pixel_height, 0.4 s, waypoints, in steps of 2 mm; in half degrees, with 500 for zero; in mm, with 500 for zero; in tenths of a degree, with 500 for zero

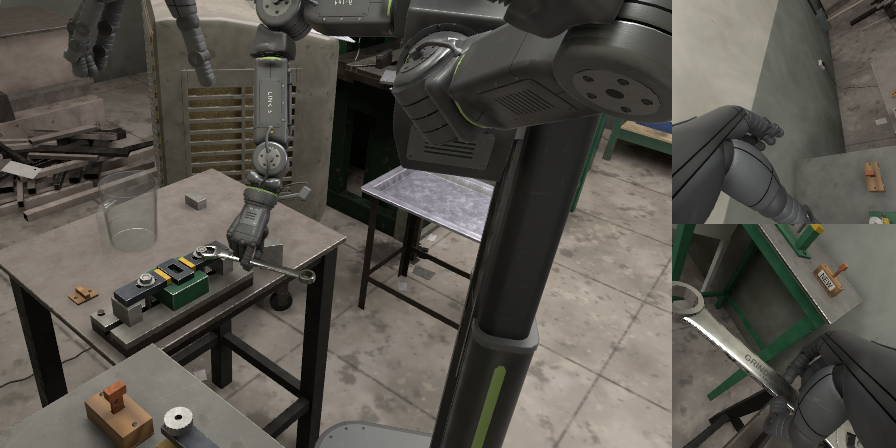R -105 679 934, -2 100 0, -32 -1 -95, 6, tips 14 26 90, 15 51 91, 5 37 53, -8 35 47, -18 35 43. L -147 168 508, 0 100 0, 99 0 -16, 81, tips 13 10 103, 18 -89 104, 3 -90 105, -11 -90 102, -24 -88 86. Base. Camera 1548, 4 52 85, 100 -8 0

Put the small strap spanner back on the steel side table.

R258265435500500500494t503522487i504481488m500500500r500500500l500500500 L149067690 B500500500
